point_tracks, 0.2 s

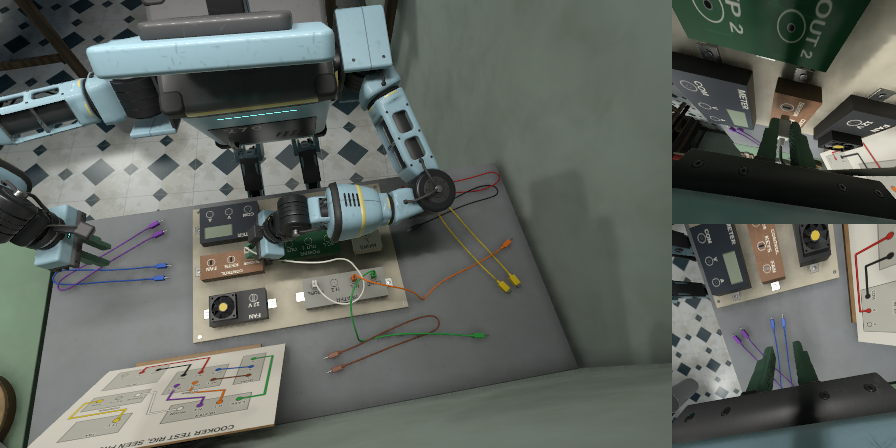R -488 63 744, 17 38 91, 16 90 -40, 25. L -215 67 899, -61 41 68, 16 90 -40, 16. Base. Camera 932, 0 -40 -91
0: (49.4, 232.8, 0.635)
1: (102.2, 243.1, 0.753)
2: (100.0, 263.4, 0.735)
10: (272.9, 230.9, 0.817)
11: (250.2, 256.4, 0.891)
12: (249.2, 243.1, 0.906)
base: (0.000, 0.000, 0.000)

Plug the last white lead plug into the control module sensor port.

0: (49.4, 232.9, 0.635)
1: (102.2, 243.1, 0.754)
2: (100.0, 263.4, 0.735)
10: (273.8, 231.9, 0.821)
11: (250.8, 254.2, 0.899)
12: (250.3, 246.8, 0.907)
